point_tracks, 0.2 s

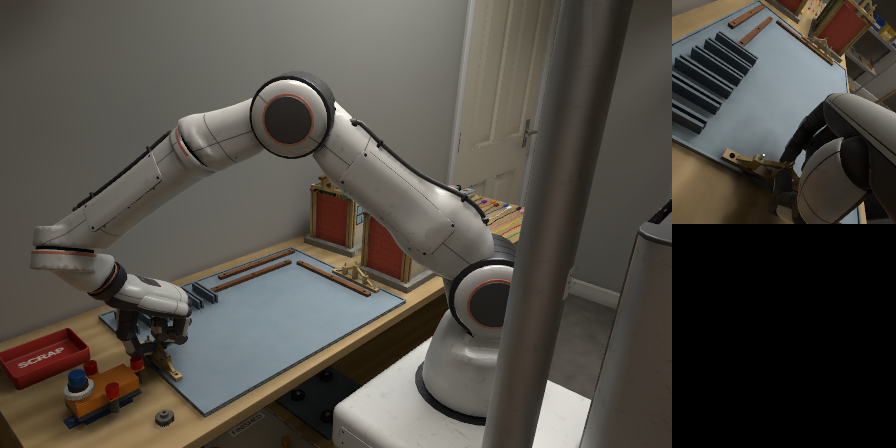R -334 243 957, -4 93 37, 74 -22 63, 0, tips 24 53 154, 26 79 156, 9 62 93, -14 58 83, -30 58 75. Base. Camera 616, 4 -93 -36
0: (152.5, 295.8, 0.913)
1: (153.0, 353.6, 0.951)
2: (163.2, 349.6, 0.963)
3: (0.024, 0.053, 0.154)
4: (0.026, 0.079, 0.156)
5: (0.009, 0.062, 0.093)
6: (-0.014, 0.058, 0.083)
7: (-0.030, 0.058, 0.075)
base: (0.000, 0.000, 0.000)

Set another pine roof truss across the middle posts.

0: (152.3, 293.7, 0.912)
1: (152.8, 351.6, 0.950)
2: (163.1, 347.6, 0.963)
3: (0.027, 0.066, 0.147)
4: (0.029, 0.066, 0.149)
5: (0.009, 0.062, 0.090)
6: (-0.015, 0.059, 0.080)
7: (-0.030, 0.059, 0.073)
